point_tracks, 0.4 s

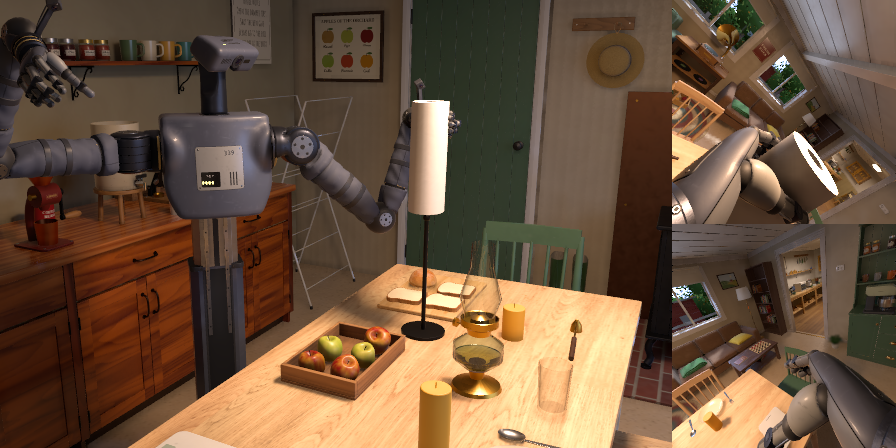R -496 -250 1229, 76 65 4, -10 18 -98, 96, tips 15 -12 123, 21 106 124, 4 106 125, -13 107 122, -28 104 102. L 254 -275 1707, -39 21 -90, -92 -9 38, 87, tips 15 7 125, 20 -95 126, 4 -95 126, -13 -94 122, -27 -92 108. Camera 746, 0 -97 -24
0: (23.9, 49.0, 1.223)
1: (87.6, 91.7, 1.285)
2: (57.4, 90.4, 1.172)
3: (0.015, -0.012, 0.123)
4: (0.021, 0.106, 0.124)
5: (0.004, 0.106, 0.125)
6: (-0.013, 0.107, 0.122)
7: (-0.028, 0.104, 0.102)
10: (442.5, 115.4, 1.814)
11: (411.7, 117.7, 1.727)
12: (451.6, 119.0, 1.686)
13: (0.015, 0.007, 0.125)
14: (0.020, -0.095, 0.126)
15: (0.004, -0.095, 0.126)
16: (-0.013, -0.094, 0.122)
17: (-0.027, -0.092, 0.108)

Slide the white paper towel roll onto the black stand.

0: (23.8, 49.0, 1.223)
1: (87.5, 91.7, 1.285)
2: (57.3, 90.4, 1.172)
10: (441.9, 127.3, 1.823)
11: (413.9, 130.3, 1.733)
12: (448.1, 131.6, 1.697)
13: (0.015, -0.017, 0.128)
14: (0.020, -0.083, 0.127)
15: (0.005, -0.086, 0.126)
16: (-0.013, -0.088, 0.123)
17: (-0.027, -0.094, 0.108)
